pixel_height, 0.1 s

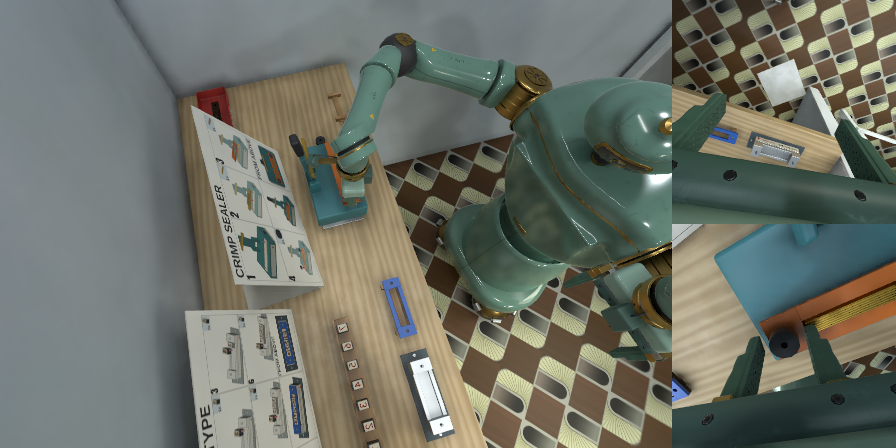R 23 781 392, 0 100 1, -5 -1 100, 42. L 417 598 73, 0 100 0, 39 0 -92, 110. Base. Camera 876, -2 93 37, 100 2 0

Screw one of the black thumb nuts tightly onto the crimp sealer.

R350193095500444500500 L595315277500500500500 B500500500
